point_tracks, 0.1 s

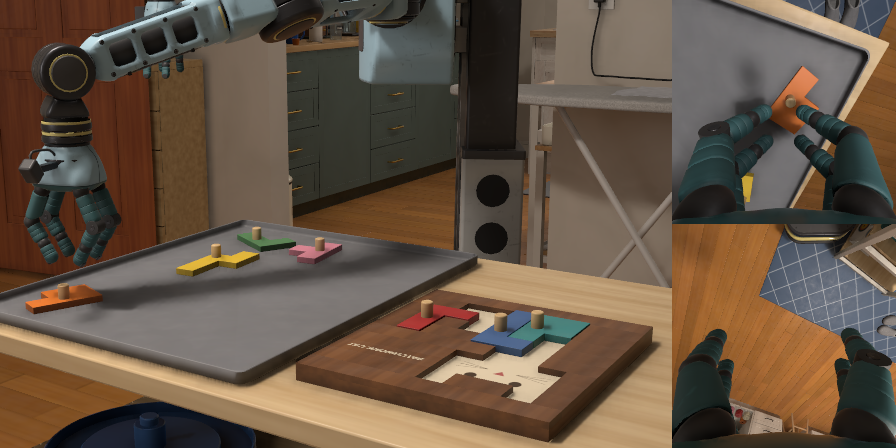R -346 -313 2051, 0 97 24, -7 24 -97, 112, tips 19 -66 131, 19 66 131, -19 66 131, -19 -66 131. L -326 33 1264, 0 98 22, -95 -7 31, 23, tips 19 20 131, 19 -20 131, -19 -20 131, -19 19 131. Base. Camera 1188, -1 -97 -23
0: (160.6, 6.8, 2.022)
1: (170.4, 64.8, 2.114)
2: (155.2, 70.8, 1.987)
3: (0.019, -0.066, 0.131)
4: (0.019, 0.066, 0.131)
5: (-0.019, 0.066, 0.131)
6: (-0.019, -0.066, 0.131)
10: (67.3, 153.5, 1.238)
11: (57.8, 248.0, 1.271)
12: (88.0, 250.6, 1.257)
13: (0.019, 0.020, 0.131)
14: (0.019, -0.020, 0.131)
15: (-0.019, -0.020, 0.131)
16: (-0.019, 0.019, 0.131)
base: (0.000, 0.000, 0.000)

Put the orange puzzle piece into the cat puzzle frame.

0: (160.3, 7.0, 2.022)
1: (170.2, 65.0, 2.114)
2: (155.0, 71.0, 1.987)
10: (65.7, 156.4, 1.240)
11: (56.5, 250.4, 1.273)
12: (86.7, 253.1, 1.260)
16: (-0.019, 0.020, 0.131)
